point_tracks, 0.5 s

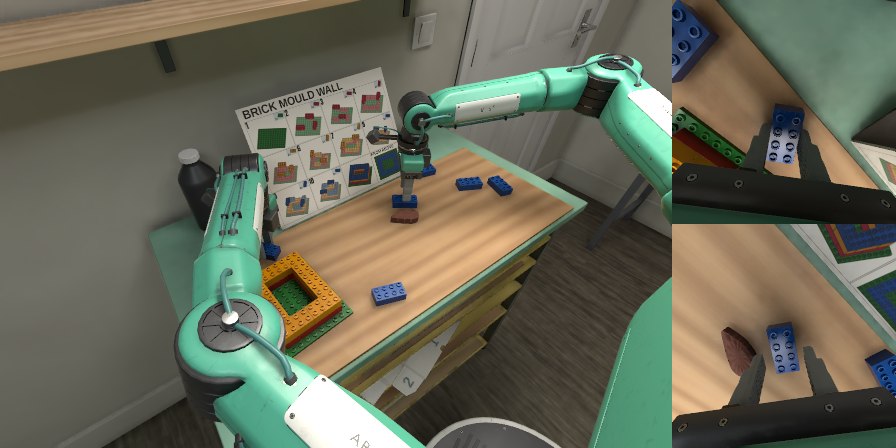R 179 -88 857, 3 72 69, 7 -69 72, 44. L -164 55 770, 3 72 70, 31 -67 68, 30. Camera 600, -4 -72 -70
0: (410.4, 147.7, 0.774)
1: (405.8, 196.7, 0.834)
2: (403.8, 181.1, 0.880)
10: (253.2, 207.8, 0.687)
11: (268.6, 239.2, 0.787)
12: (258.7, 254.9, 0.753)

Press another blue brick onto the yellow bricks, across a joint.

0: (410.4, 147.7, 0.774)
1: (405.7, 196.7, 0.834)
2: (403.7, 181.1, 0.880)
10: (249.1, 195.0, 0.626)
11: (266.3, 232.4, 0.723)
12: (255.9, 245.3, 0.697)
